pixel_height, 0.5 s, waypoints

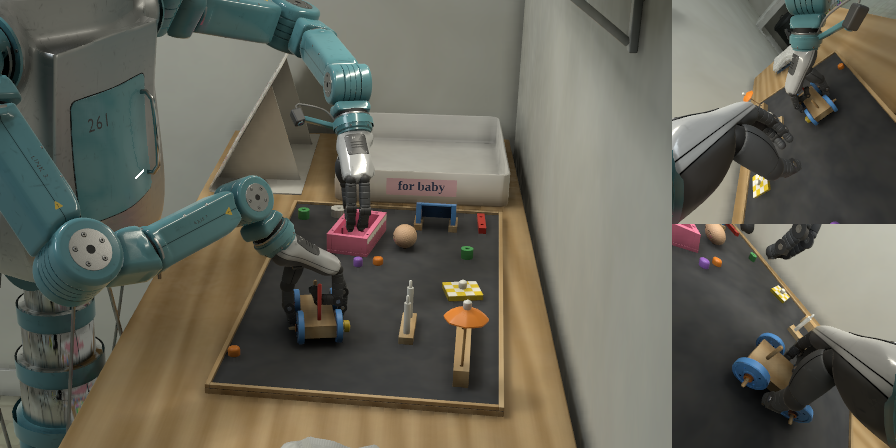R -22 755 1535, 2 100 2, 99 -2 13, 36, tips 15 12 125, 15 82 126, 6 44 74. L 34 657 1686, 1 100 0, -23 0 97, 27, tips 15 -26 125, 24 -67 125, 6 -68 126. Base. Camera 791, 0 37 93, 100 -1 0

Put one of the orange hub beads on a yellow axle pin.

R315290074t500500500i500500500m500500501 L351217133500500500501t500500500i500500500m500500500 B500500500
